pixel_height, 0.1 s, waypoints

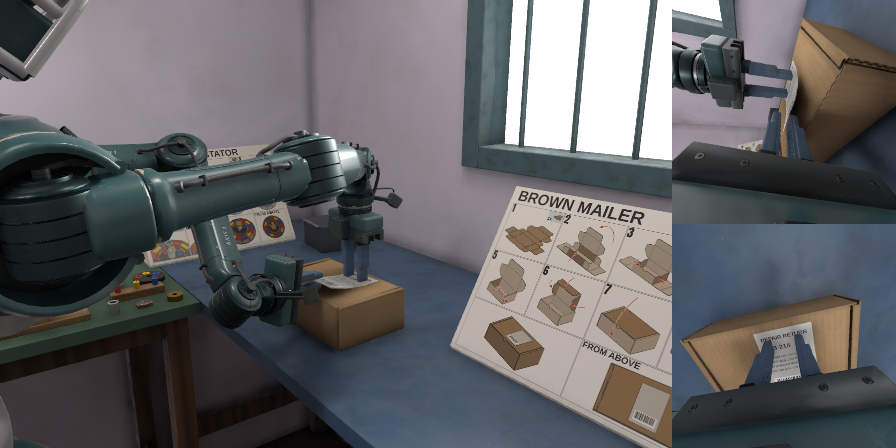R 31 359 1008, 0 100 0, 60 0 -80, 30. L -45 350 943, 53 15 84, -14 99 -10, 10. Base. Camera 451, 0 25 97, 100 2 0

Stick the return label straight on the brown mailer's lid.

R355275084499500500501 L293276110500500499500 B500500500
